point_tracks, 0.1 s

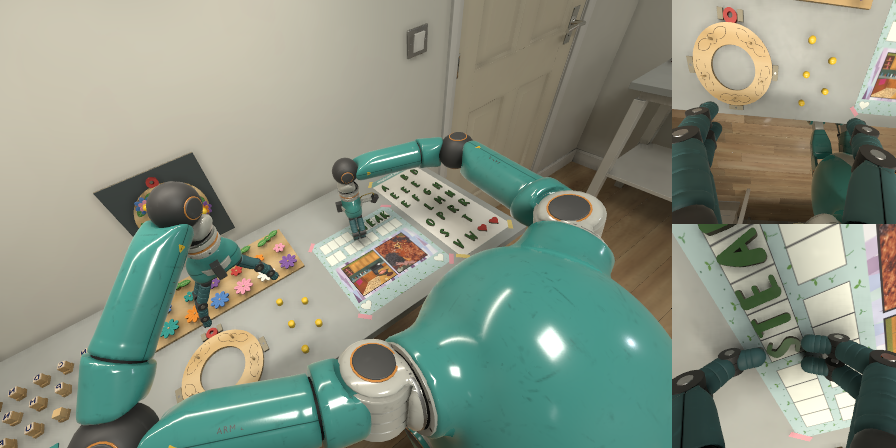R 66 21 995, 18 70 69, 21 66 -73, 32, tips 0 -25 130, 12 23 131, -12 23 131. L -189 139 602, 18 70 69, 82 -50 30, 126, tips 0 75 145, 12 -74 147, -12 -74 147. Base. Camera 717, -17 -70 -69
0: (350.1, 201.7, 0.913)
1: (353.4, 224.2, 1.014)
2: (357.5, 234.9, 0.976)
3: (0.000, -0.025, 0.130)
4: (0.012, 0.023, 0.131)
5: (-0.012, 0.023, 0.131)
10: (210.8, 255.5, 0.519)
11: (271.2, 273.5, 0.624)
12: (203.6, 315.6, 0.580)
13: (0.000, 0.075, 0.145)
14: (0.012, -0.074, 0.147)
15: (-0.012, -0.074, 0.147)
base: (0.000, 0.000, 0.000)

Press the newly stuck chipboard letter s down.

0: (350.6, 201.9, 0.905)
1: (353.8, 224.7, 1.006)
2: (357.9, 235.3, 0.969)
4: (0.012, 0.024, 0.130)
10: (210.8, 255.5, 0.519)
11: (271.2, 273.5, 0.623)
12: (203.6, 315.6, 0.580)
